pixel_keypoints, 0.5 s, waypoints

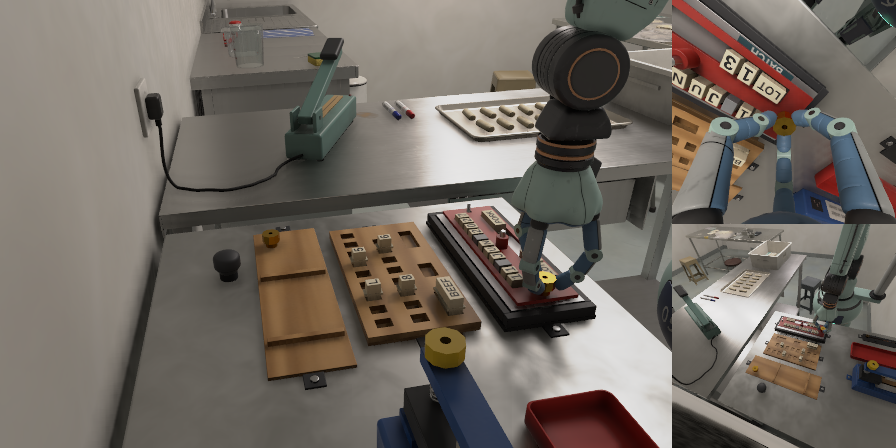R 253 65 665, 4 89 46, 28 43 -86, 19, tips 0 -18 145, 16 9 146, -15 8 145. Base. Camera 420, -3 -89 -46

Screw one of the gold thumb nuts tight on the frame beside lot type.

R720442498711572483699584514t500518491i477487485m522488485
